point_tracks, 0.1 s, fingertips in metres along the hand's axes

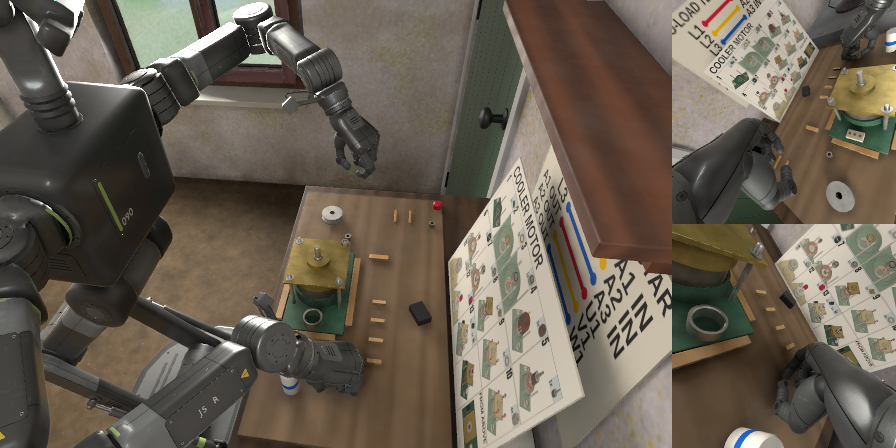R 5 281 755, 7 78 62, 93 -27 24, 2, tips 18 34 106, 18 58 108, 6 43 68, -10 40 60, -21 40 54. L 40 -110 934, 3 71 70, -73 -47 50, 9, tips 17 -30 106, 18 -64 108, 6 -43 74, -10 -40 66, -22 -39 60. Base. Camera 744, -3 -71 -70
0: (332.8, 341.3, 0.681)
1: (332.1, 385.6, 0.752)
2: (343.7, 381.1, 0.758)
3 thumb: (0.018, 0.034, 0.106)
4 index: (0.018, 0.058, 0.108)
5 middle: (0.006, 0.043, 0.068)
6 ring: (-0.010, 0.040, 0.060)
7 little: (-0.021, 0.040, 0.054)
10: (353.1, 124.1, 0.850)
11: (348.3, 169.7, 0.941)
12: (358.3, 175.2, 0.927)
13 thumb: (0.017, -0.030, 0.106)
14 index: (0.018, -0.064, 0.108)
15 middle: (0.006, -0.043, 0.074)
16 ring: (-0.010, -0.040, 0.066)
17 little: (-0.022, -0.039, 0.060)
base: (0.000, 0.000, 0.000)

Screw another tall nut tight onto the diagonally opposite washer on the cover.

0: (332.4, 336.4, 0.670)
1: (332.2, 381.7, 0.742)
2: (343.0, 377.6, 0.747)
3 thumb: (0.018, 0.041, 0.102)
4 index: (0.019, 0.052, 0.104)
5 middle: (0.006, 0.043, 0.066)
6 ring: (-0.010, 0.040, 0.058)
7 little: (-0.021, 0.040, 0.053)
10: (353.1, 124.2, 0.850)
11: (348.2, 169.7, 0.941)
12: (358.3, 175.2, 0.927)
14 index: (0.018, -0.065, 0.109)
17 little: (-0.021, -0.039, 0.059)
